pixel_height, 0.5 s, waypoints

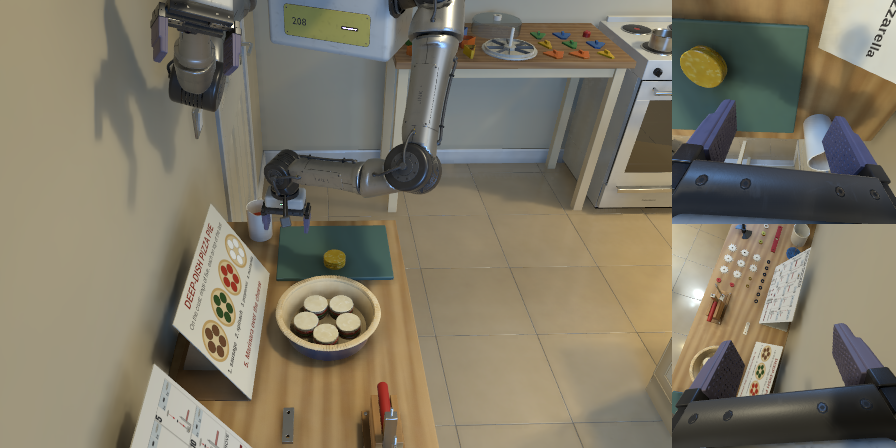R -199 317 828, 4 70 -71, -85 -35 -40, 94. L -117 902 1208, 0 100 8, -99 -1 11, 92. Base. Camera 1044, 1 60 80, 100 -1 0

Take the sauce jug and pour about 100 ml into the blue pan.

R196056728 L266194160505488499499 B500500500
